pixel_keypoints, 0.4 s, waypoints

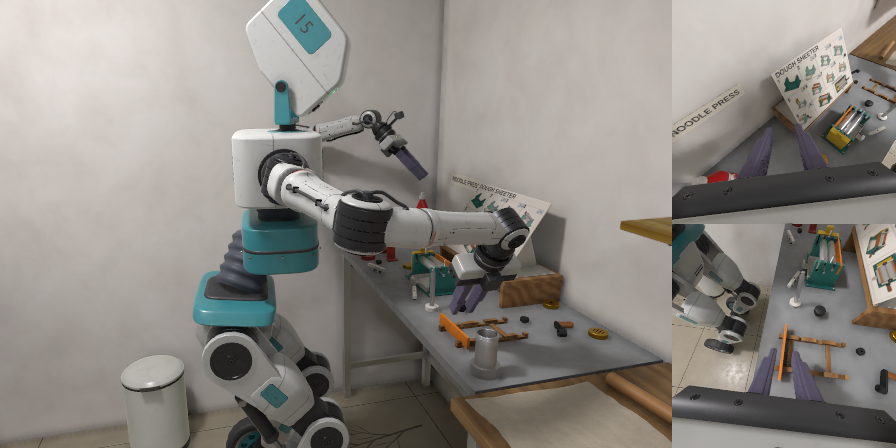R 280 183 1084, -13 68 73, 97 -7 23, 28. L 289 -166 1647, 66 75 -10, -39 23 -89, 40. Base. Camera 536, -1 -97 -24

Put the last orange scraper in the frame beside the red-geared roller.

R633599544 L560386500 B500500500
